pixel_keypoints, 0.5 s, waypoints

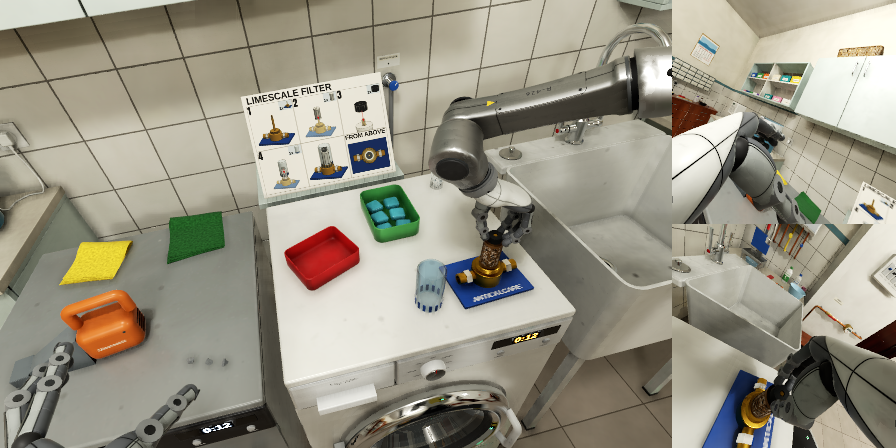R 317 17 722, 10 75 65, 99 -11 -3, 19, tips 15 30 134, 26 64 135, 7 66 136, -12 60 131. L -204 149 355, 0 -42 91, 94 30 14, 104, tips 9 10 133, 25 -112 135, 6 -113 135, -11 -113 131. Base. Camera 663, -10 -74 -66

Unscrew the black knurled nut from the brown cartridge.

R670438499656517488658506512t501521493i498488496m499491496r500500500 L198898500354749500225703500 B500500500
